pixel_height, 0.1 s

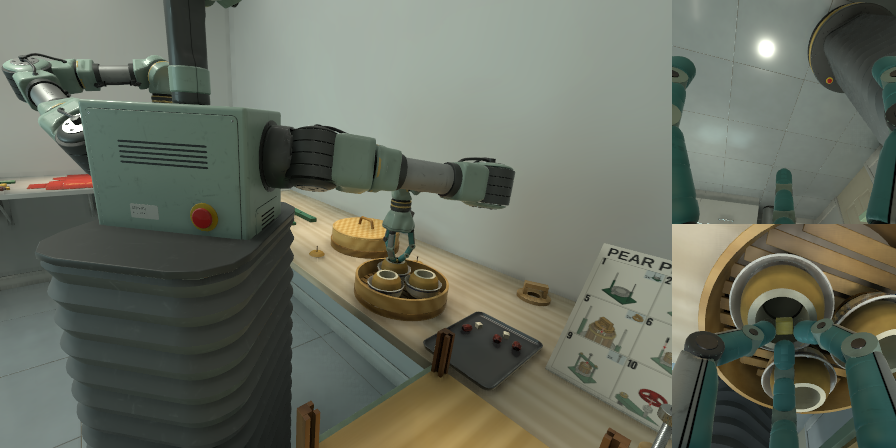R 201 389 916, 0 100 0, 44 0 -90, 12, tips 0 -17 147, 15 9 147, -6 4 146. L -497 140 991, 0 100 0, 99 0 -14, 142, tips 0 82 147, 71 -41 147, -71 -41 147. Base. Camera 490, 2 30 95, 100 -5 0

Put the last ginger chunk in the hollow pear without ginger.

R394256101500500500510t500497500i503502500m490505500 B500500500
